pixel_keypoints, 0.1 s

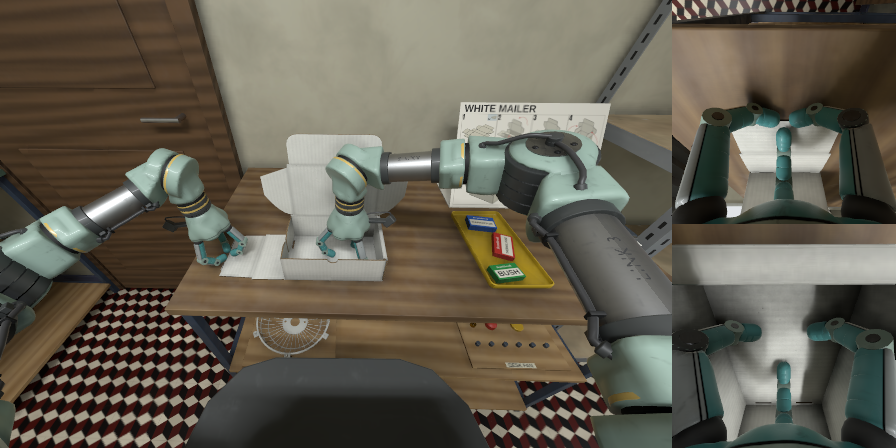R 27 78 613, 0 75 66, -52 56 -64, 55, tips 0 -35 136, 32 18 137, -31 17 137. L -268 79 621, 17 74 65, -47 -52 71, 13, tips 0 15 132, 13 -7 132, -13 -7 132. Base. Head 1 42. Camera 473, 0 -75 -66

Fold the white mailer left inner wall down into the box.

R512499521517536521501568515t500501500i497500503m493503503 L370490498394536502397551493t500500500i500499501m500500500 B500500500
